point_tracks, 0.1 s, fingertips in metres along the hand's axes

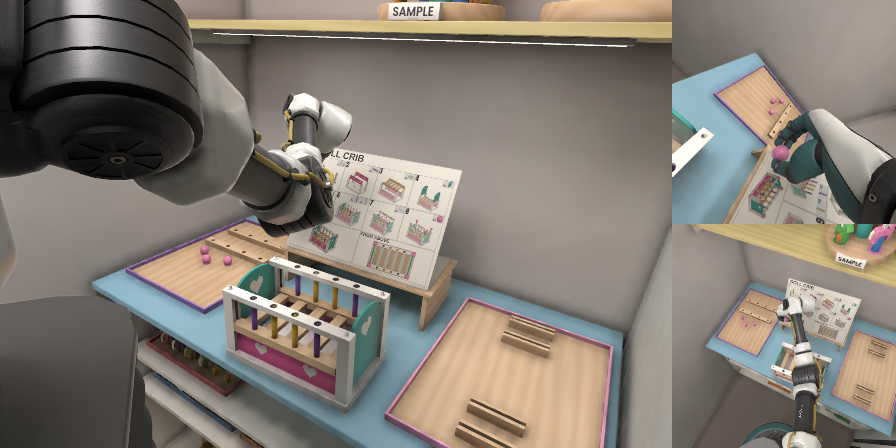R -100 -45 974, 5 85 52, -90 -19 40, 19, tips 15 28 124, 24 60 126, 6 63 125, -10 43 56, -22 42 51. Base. Camera 601, 3 -92 -40
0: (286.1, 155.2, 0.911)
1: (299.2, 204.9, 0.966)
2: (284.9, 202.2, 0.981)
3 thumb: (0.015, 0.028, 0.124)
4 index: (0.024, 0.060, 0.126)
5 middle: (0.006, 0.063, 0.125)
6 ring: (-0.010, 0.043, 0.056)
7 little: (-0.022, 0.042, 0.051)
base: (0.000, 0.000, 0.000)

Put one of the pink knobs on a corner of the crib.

0: (280.7, 157.6, 0.901)
1: (291.1, 207.0, 0.960)
2: (282.0, 205.5, 0.968)
3 thumb: (0.017, 0.039, 0.122)
4 index: (0.023, 0.055, 0.123)
5 middle: (0.006, 0.057, 0.123)
7 little: (-0.021, 0.041, 0.051)
